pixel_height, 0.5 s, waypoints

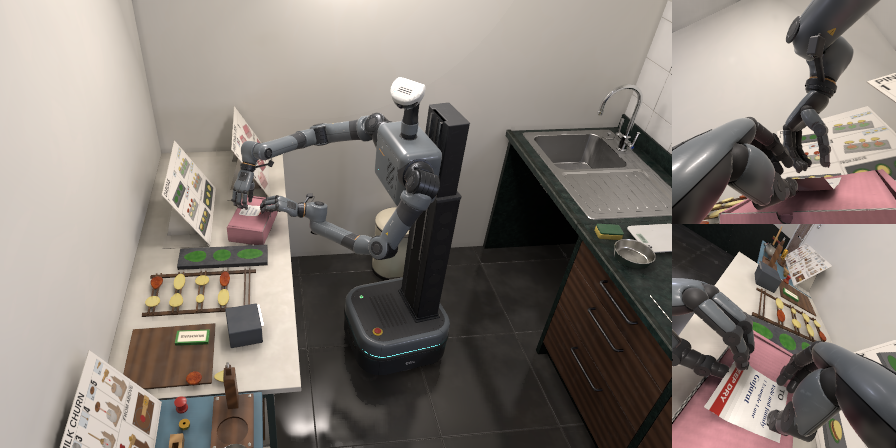R -338 1359 1888, 0 100 0, -34 0 -94, 34, tips 17 21 124, 26 72 125, 6 72 125, -15 72 121. L -258 1363 1862, -87 46 17, 49 81 32, 14, tips 17 -32 124, 25 -62 124, 6 -62 125, -14 -62 121. Base. Camera 1475, 2 61 79, 100 -3 0

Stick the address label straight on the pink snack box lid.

R247203110500500500499t500500500i500500500m500500500r500500500 L265207112500500500499t500501500i500499501m500499500r500500500 B500500500
